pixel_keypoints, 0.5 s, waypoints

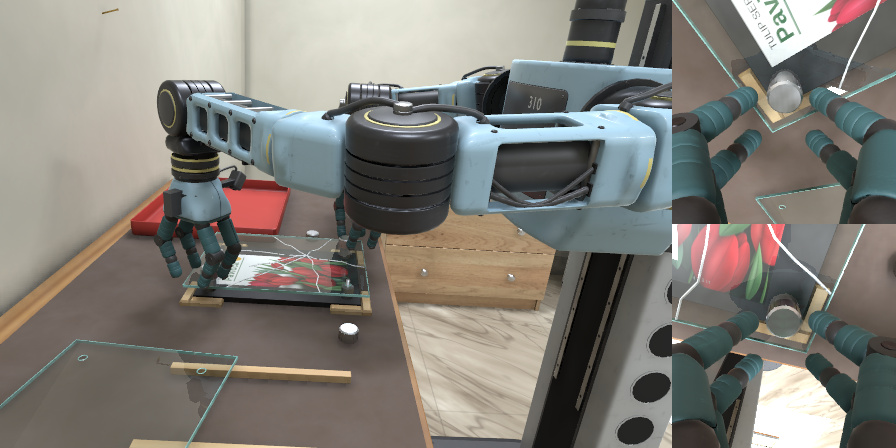R 36 20 809, -7 93 35, -30 -36 89, 34, tips 19 -25 131, 19 25 131, -19 25 131, -19 -25 131. L -191 63 652, -7 93 35, 86 23 -45, 36, tips 18 26 131, 19 -26 131, -19 -26 131, -19 26 131. Base. Camera 1118, 7 -93 -35

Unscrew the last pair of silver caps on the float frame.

R525417501523524509515511493t500506500i500492500m500492500r500507500 L361446502373574509354563496t500492499i500510500m500508500r500492500 B500500500
